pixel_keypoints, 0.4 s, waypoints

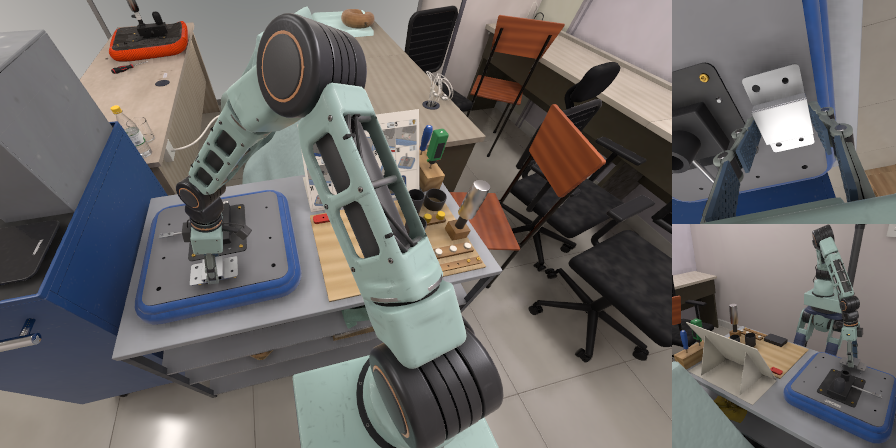R -328 112 751, -24 65 73, 24 76 -60, 63. Base. Camera 773, 0 -62 -78

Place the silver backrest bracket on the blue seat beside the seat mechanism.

R376526522381549515380583523 B500500500
